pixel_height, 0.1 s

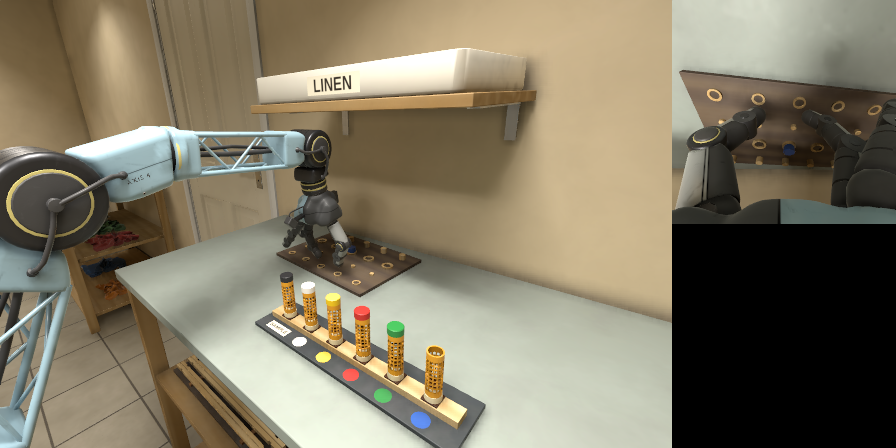R -41 364 798, 10 99 14, -73 -2 69, 49, tips 0 -37 176, 30 124 157, 0 35 178, -30 125 157. Camera 416, -2 33 94, 100 5 0

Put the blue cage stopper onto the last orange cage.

R338245054501492499499t500500500i500500501m500500500r500499501
